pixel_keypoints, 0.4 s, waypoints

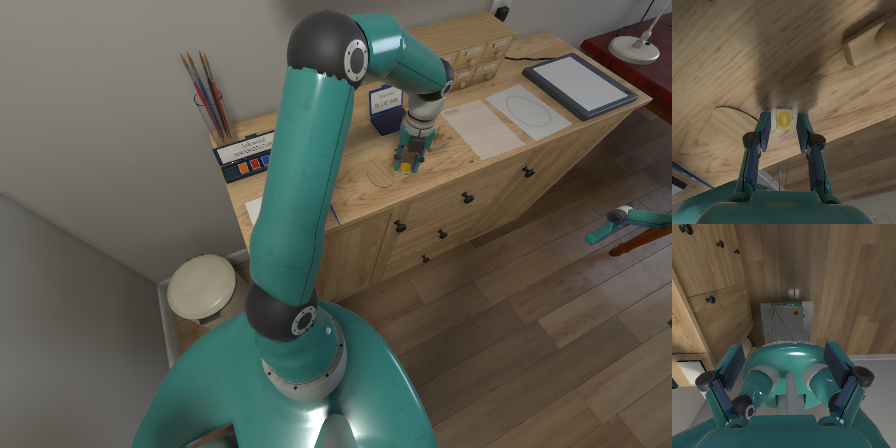R 336 61 325, 0 49 87, 42 79 -45, 96. L 181 -152 736, 0 50 87, 99 13 -7, 34. Camera 1407, 0 -49 -87

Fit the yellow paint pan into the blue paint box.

R896501500 L580356502572411504564410501
